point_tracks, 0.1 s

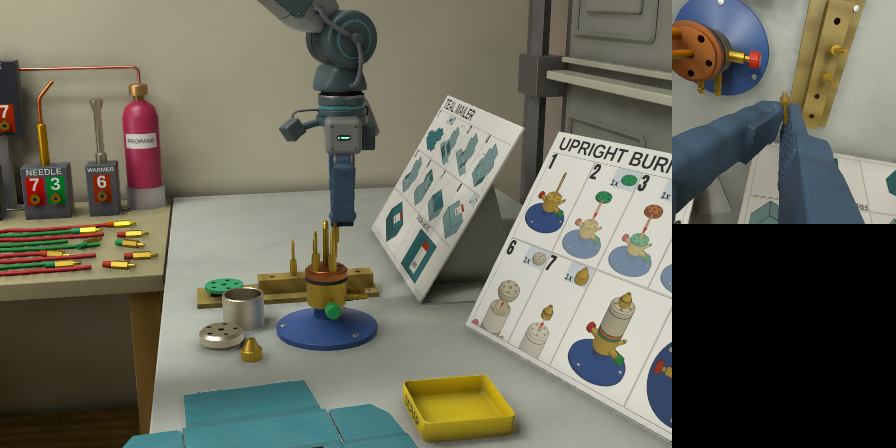R 8 -7 1168, 1 96 27, -4 -27 96, 3. Base. Camera 427, -1 -96 -26
0: (340.2, 133.1, 1.136)
1: (341.3, 219.9, 1.157)
2: (340.5, 215.6, 1.179)
base: (0.000, 0.000, 0.000)

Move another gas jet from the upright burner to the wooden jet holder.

0: (340.5, 134.2, 1.147)
1: (341.2, 219.9, 1.169)
2: (340.9, 216.2, 1.188)
